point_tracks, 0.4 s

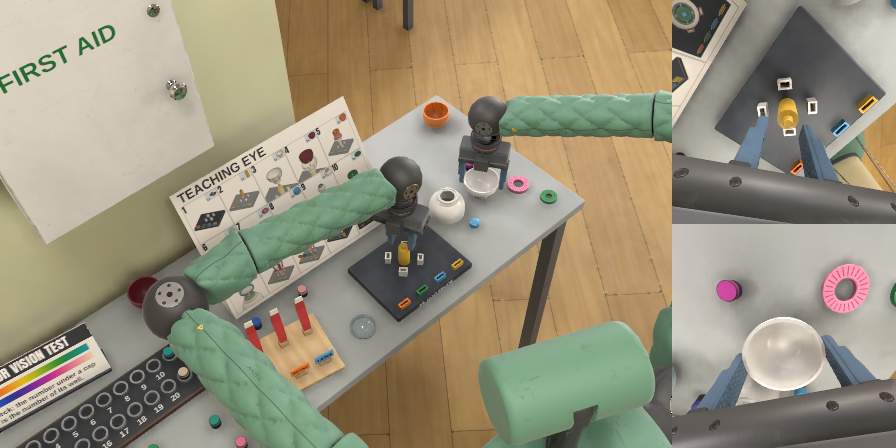R 351 -106 1800, 8 62 78, 95 19 -25, 84. L 144 38 1649, 8 62 78, 90 30 -33, 37. Base. Camera 1418, -8 -62 -78
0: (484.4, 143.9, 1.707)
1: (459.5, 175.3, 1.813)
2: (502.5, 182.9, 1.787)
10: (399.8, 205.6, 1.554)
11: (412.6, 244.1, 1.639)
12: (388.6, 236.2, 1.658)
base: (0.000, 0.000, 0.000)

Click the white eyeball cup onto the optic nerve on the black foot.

0: (484.5, 144.2, 1.705)
1: (461.5, 175.7, 1.810)
2: (500.5, 182.6, 1.787)
10: (362.2, 200.0, 1.486)
11: (378.3, 238.2, 1.574)
12: (351.9, 234.4, 1.586)
